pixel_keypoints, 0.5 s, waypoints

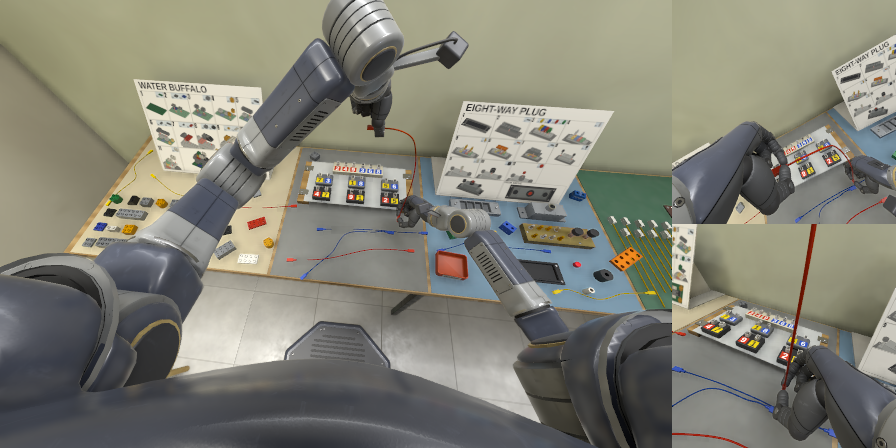R 197 -18 749, -48 42 77, 4 -87 49, 0, tips 18 35 106, 19 55 108, 6 44 66, -10 40 59, -21 40 53. L 89 -192 476, 17 50 85, -9 86 -49, 0, tips 18 -36 107, 19 -51 108, 7 -45 63, -10 -43 56, -22 -42 51. Base. Camera 732, 0 -49 -87

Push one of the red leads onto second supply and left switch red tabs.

R598444428568481440568473440t501507497i501493496m500501497r500501498l500501499 L521305605535388571535375576t500495498i502508493m500501500r500501500l501501501
